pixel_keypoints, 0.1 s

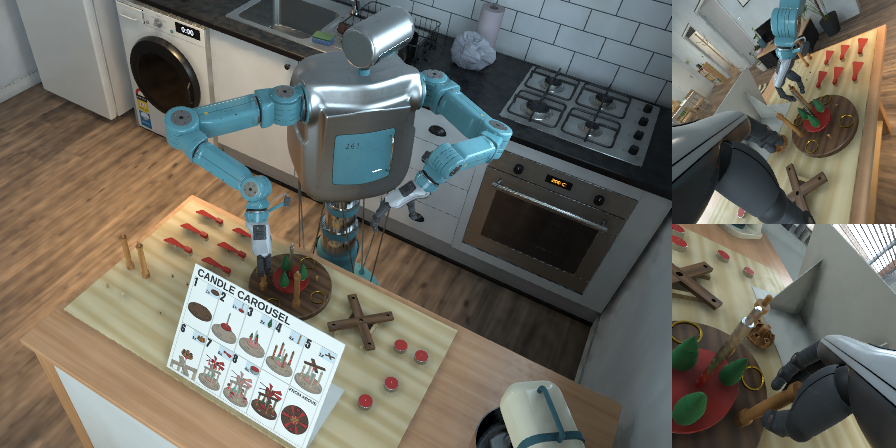R -201 116 1620, -8 70 71, 12 71 -69, 23, tips 15 28 124, 24 66 125, 6 66 125. L 156 -9 1563, -8 70 71, 93 -20 31, 96, tips 15 12 123, 21 -106 124, 4 -106 125. Base. Camera 2264, 8 -71 -70

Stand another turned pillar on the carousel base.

R427514498427549500427570496i500500500m500500500 B500500500
